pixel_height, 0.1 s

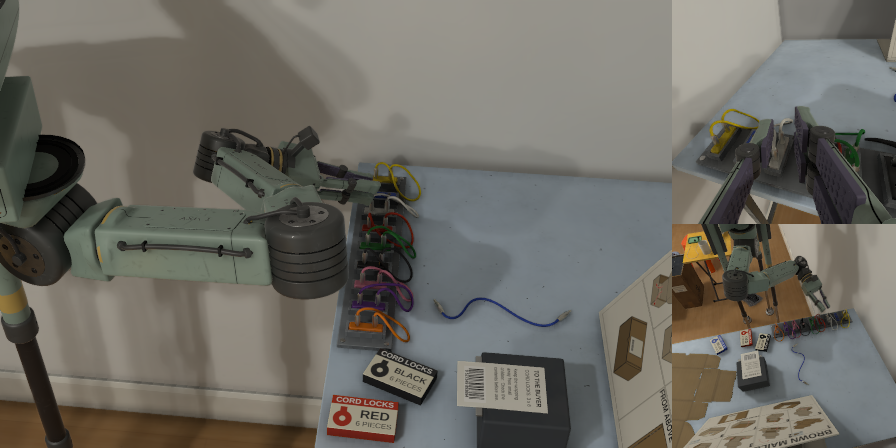R 46 925 1208, 90 37 22, 19 10 -98, 20. Base. Camera 1015, 0 64 77, 100 0 0

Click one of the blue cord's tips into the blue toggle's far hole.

R378187102517522537516 B500500500
